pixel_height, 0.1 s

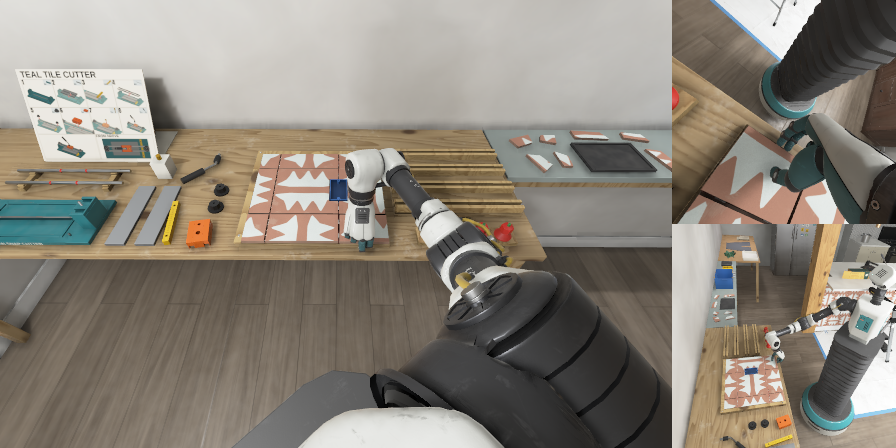R 76 675 525, 0 93 37, 0 37 -93, 32, tips 15 23 125, 24 71 126, 6 70 125, -10 40 66, -21 39 59. Base. Head -40 50. Camera 706, 0 77 64, 100 0 0

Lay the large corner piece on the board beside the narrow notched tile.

R363233032500500500501t500500500i500500500m500500500r500500499l500500499 B500500500
